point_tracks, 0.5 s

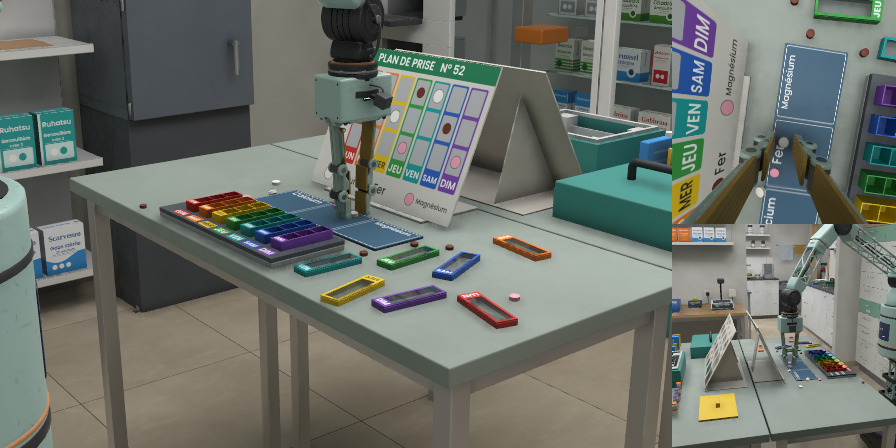R 32 -39 1840, 1 95 30, -79 19 -58, 32. Base. Camera 546, -1 -95 -30
0: (352.1, 138.8, 1.804)
1: (363.0, 199.7, 1.855)
2: (341.1, 204.6, 1.825)
base: (0.000, 0.000, 0.000)

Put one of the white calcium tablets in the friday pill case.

0: (352.0, 135.6, 1.802)
1: (359.4, 197.5, 1.848)
2: (344.7, 200.8, 1.828)
